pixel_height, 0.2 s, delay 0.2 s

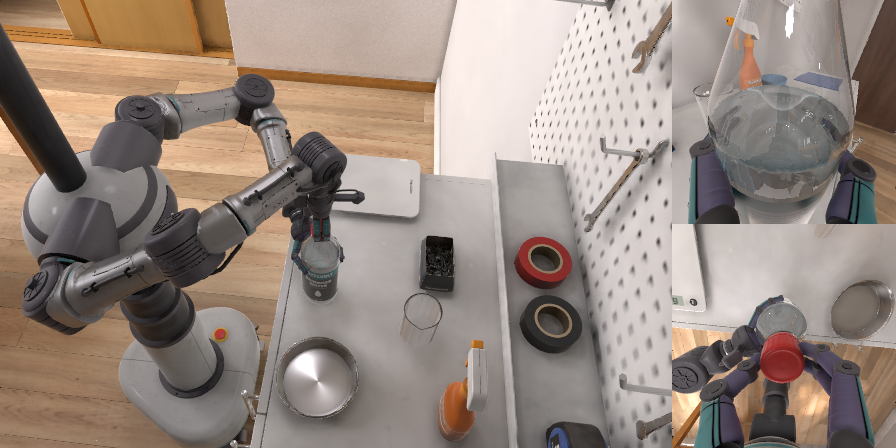R -17 757 517, 0 100 0, 8 0 -100, 26, tips 0 -21 95, 8 16 96, -8 16 96. L -19 869 512, 40 17 -90, -91 -1 -41, 60, tips 0 32 96, 8 -39 98, -8 -39 97. Camera 997, 1 82 57, 100 -1 0

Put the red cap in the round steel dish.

R320226240500491500485t500534479i500471484m500471485 L319262128500503499486t500465490i500521501m500543492
